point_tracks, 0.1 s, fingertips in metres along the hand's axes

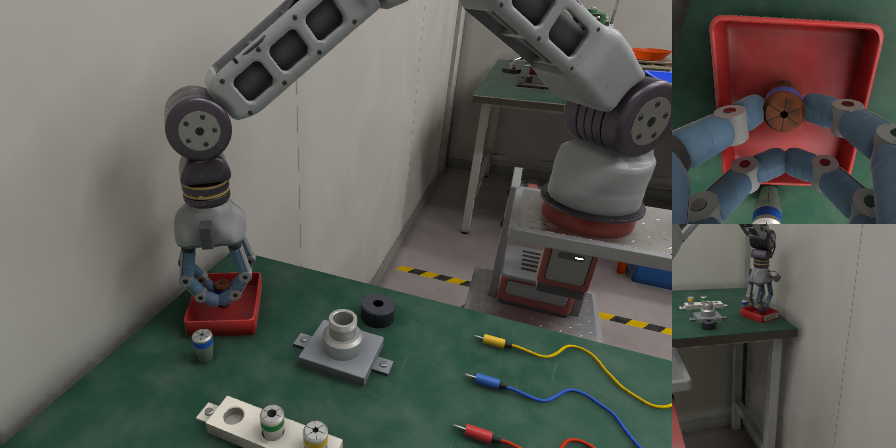R -170 98 672, -1 88 47, 99 -6 13, 19, tips 18 -17 147, 18 18 147, -18 5 142, -18 -5 142. Base. Camera 1213, 1 -88 -48
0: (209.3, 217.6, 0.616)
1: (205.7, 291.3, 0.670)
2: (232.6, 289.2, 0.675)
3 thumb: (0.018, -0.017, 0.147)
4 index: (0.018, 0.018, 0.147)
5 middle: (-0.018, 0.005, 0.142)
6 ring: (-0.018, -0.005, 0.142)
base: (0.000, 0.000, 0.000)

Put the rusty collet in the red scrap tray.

0: (209.5, 218.4, 0.616)
1: (210.8, 291.4, 0.672)
2: (227.8, 290.2, 0.675)
3 thumb: (0.018, -0.011, 0.145)
4 index: (0.018, 0.008, 0.144)
5 middle: (-0.018, 0.000, 0.140)
6 ring: (-0.018, 0.000, 0.140)
